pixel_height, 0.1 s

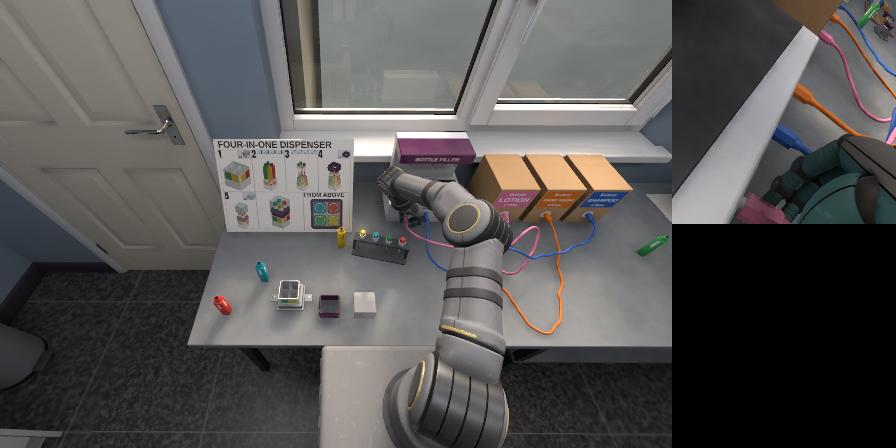R 230 725 577, -14 98 16, 97 17 -18, 9, tips 10 28 104, 20 50 105, 4 50 105. Base. Head 0 52. Camera 773, 0 79 62, 100 0 0

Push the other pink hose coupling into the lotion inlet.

R404218049500502500491t504522491i498488495m501490495
